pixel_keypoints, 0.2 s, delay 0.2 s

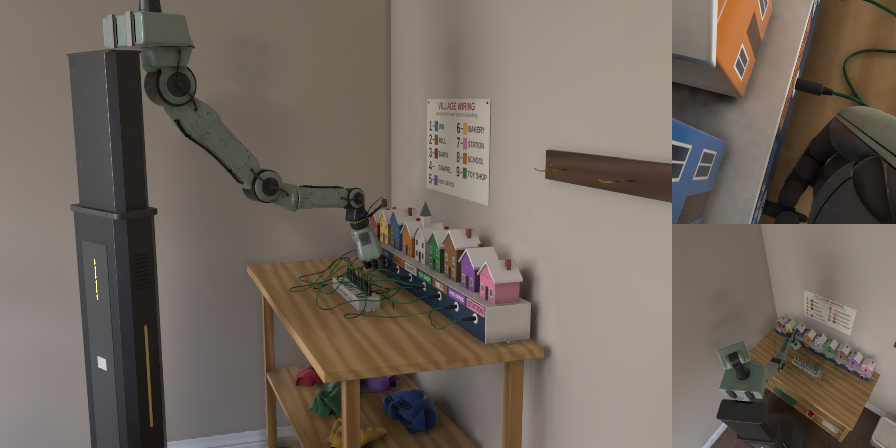R 153 138 2560, 28 58 76, 14 76 -64, 0, tips 20 43 128, 25 66 132, 8 54 75, -13 52 67. Base. Camera 613, -2 -99 -17

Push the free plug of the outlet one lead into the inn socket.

R538527501546553501547560501t505519490i504480487m500500500r500500500 B500500500
